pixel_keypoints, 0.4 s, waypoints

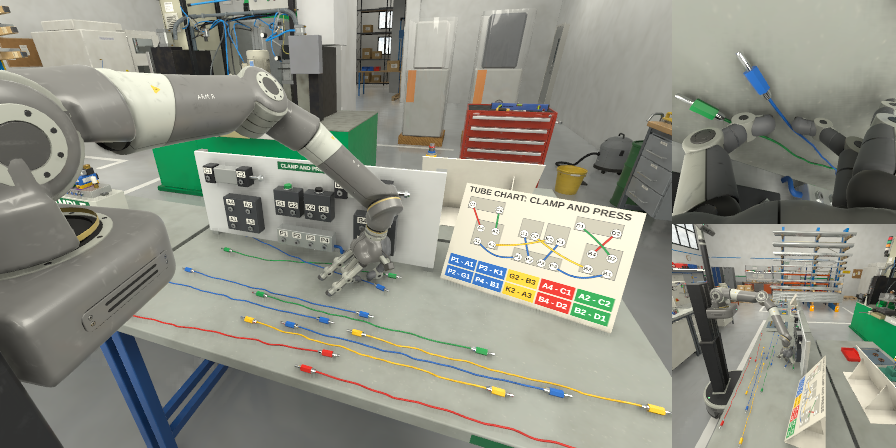R 83 169 1004, -14 80 59, -92 12 -37, 20, tips 0 -23 158, 30 122 159, 0 20 160, -30 125 157. Base. Camera 1392, -2 -89 -45

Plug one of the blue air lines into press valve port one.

R534538500531580499521583502t500503500i500502498m500498500r500500500 B500500500
